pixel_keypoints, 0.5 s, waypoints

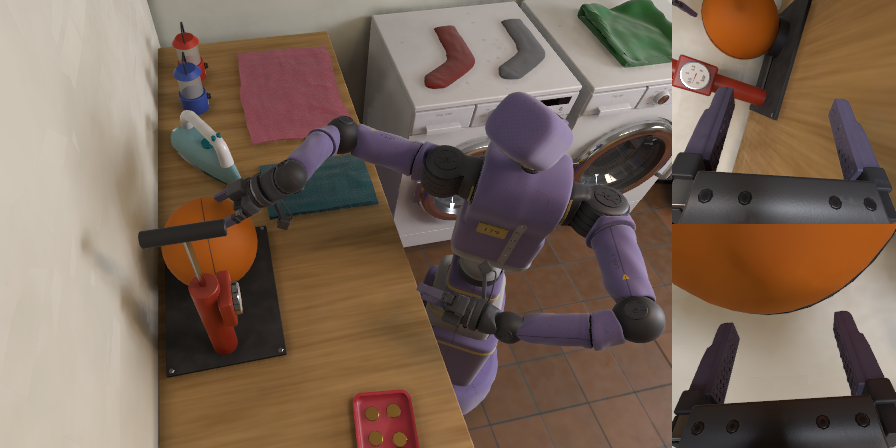R -241 -27 1029, -86 36 35, 8 78 -62, 68. L 190 146 1059, -86 -33 39, 27 35 90, 68. Camera 1904, 2 -60 -80

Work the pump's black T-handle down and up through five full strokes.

R462436415408459411398479374 L642635500
